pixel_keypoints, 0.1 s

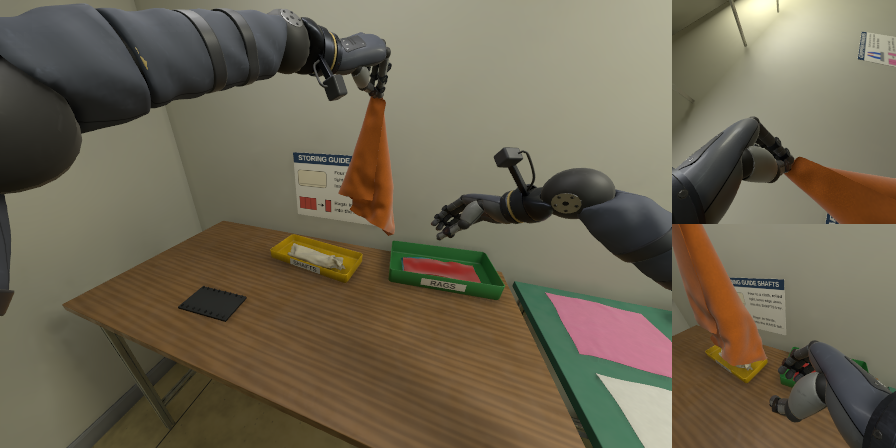R 237 11 509, -61 60 52, 21 -51 84, 34, tips 15 22 124, 21 71 126, 4 71 125, -13 72 121, -27 74 110. L 89 -280 472, 39 15 91, -78 58 24, 0, tips 11 -42 124, 20 -47 124, 4 -53 127, -13 -47 122, -28 -49 110. Base. Head 0 26. Camera 1399, 0 -90 -44

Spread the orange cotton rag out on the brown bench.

R653453499606516493601496504t500500500i500499500m500500500r500501500l500500500 L526220501539297501547285500t506481492i499508497m501507496r500500500 B500500500
